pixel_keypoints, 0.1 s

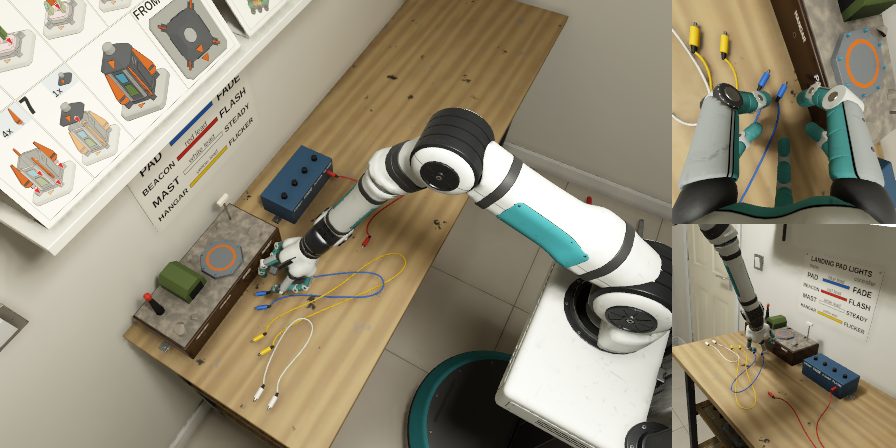R -142 130 1231, -55 49 67, 16 -73 66, 59, tips 0 -37 146, 36 -12 147, 22 30 147, -22 30 146, -36 -12 147. Base. Camera 1190, -4 -54 -84

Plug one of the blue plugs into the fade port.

R466545503438600501445558505t500500500i500500500m500500500r500500500l500500500 B500500500
